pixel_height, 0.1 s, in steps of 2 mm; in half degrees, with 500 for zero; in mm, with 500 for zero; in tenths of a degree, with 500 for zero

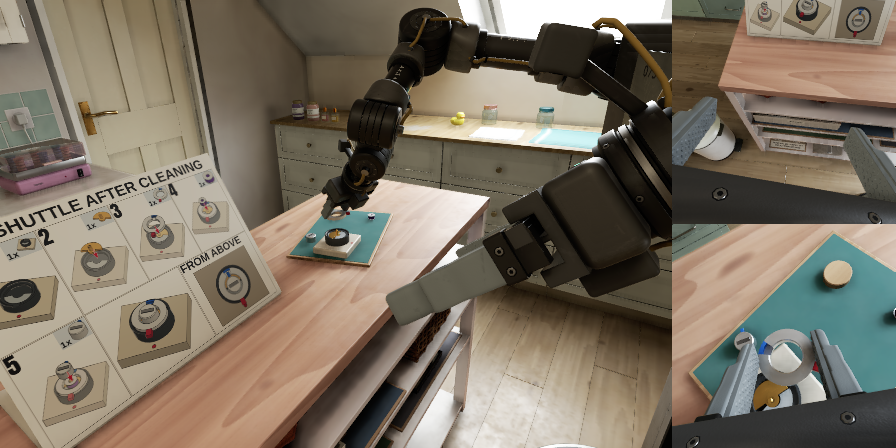R -21 381 899, -38 75 55, 80 -3 60, 46. L 71 163 255, -69 64 34, 58 20 79, 110. Base. Camera 1318, -2 42 91, 100 5 0

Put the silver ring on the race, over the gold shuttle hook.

R335210469501521502490 L446274577 B500500500
